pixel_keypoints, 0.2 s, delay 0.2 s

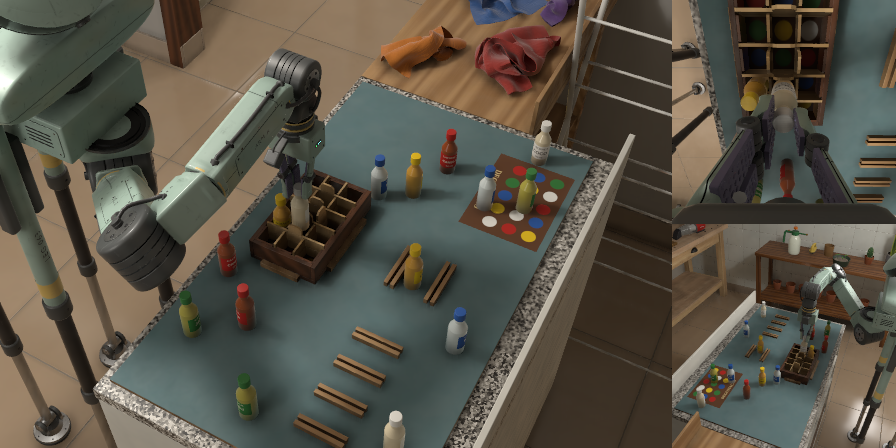R -65 -67 1545, 1 67 74, 87 36 -33, 18. Base. Camera 1273, 0 -67 -74

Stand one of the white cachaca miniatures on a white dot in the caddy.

R461394521458464518467469521 B500500500
